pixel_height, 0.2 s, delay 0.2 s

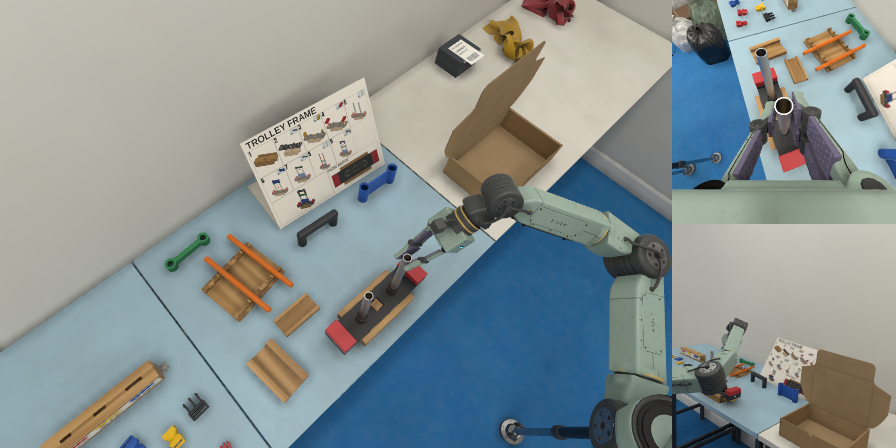R 194 872 360, -65 71 -28, -38 1 92, 19. Base. Camera 1142, 3 89 46, 100 -3 0

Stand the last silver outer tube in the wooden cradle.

R407260260500500500490 B500500500
